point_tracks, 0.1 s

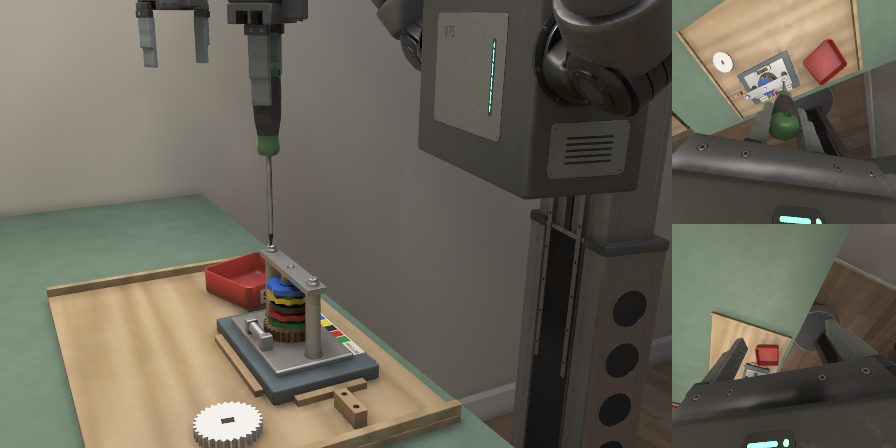R -257 -270 1089, 0 96 30, 49 -26 83, 110. L -77 -146 745, 0 95 30, 18 -30 94, 31. Camera 1239, 0 -95 -30
0: (171.3, -22.3, 1.053)
1: (147.4, 58.6, 1.035)
2: (202.8, 54.6, 1.143)
10: (262.5, -24.0, 0.709)
11: (271.9, 88.8, 0.769)
12: (259.1, 93.9, 0.721)

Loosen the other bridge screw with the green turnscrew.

0: (170.8, -22.3, 1.053)
1: (146.9, 58.8, 1.034)
2: (202.4, 54.6, 1.142)
10: (262.6, -21.8, 0.709)
11: (266.3, 91.2, 0.765)
12: (264.4, 95.6, 0.725)
